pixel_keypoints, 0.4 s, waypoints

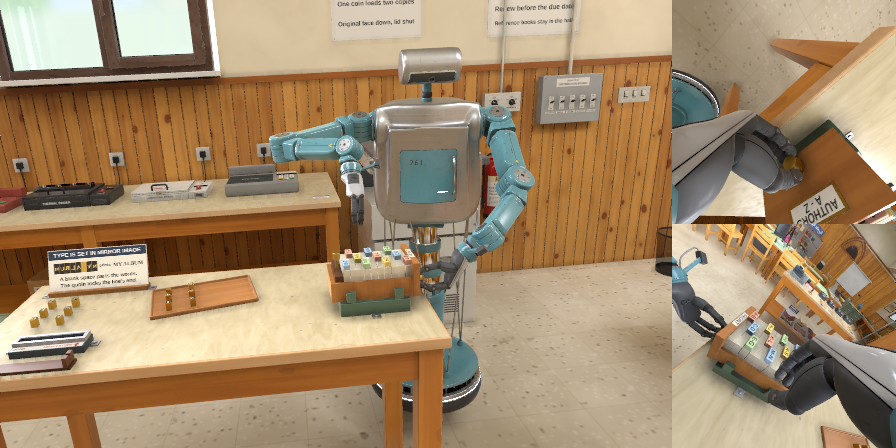R 68 -15 1483, 7 95 29, -3 29 -96, 18, tips 15 30 124, 21 63 126, 4 63 125. L 242 154 1410, -99 8 -7, -5 -93 -37, 18, tips 15 -25 125, 25 -58 126, 6 -59 125. Base. Camera 631, -5 -95 -30

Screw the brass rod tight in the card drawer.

R519433500522488503522494497t500500500i500500500m500500500 L625574500584574502584584498t502474492i497513495m499512495
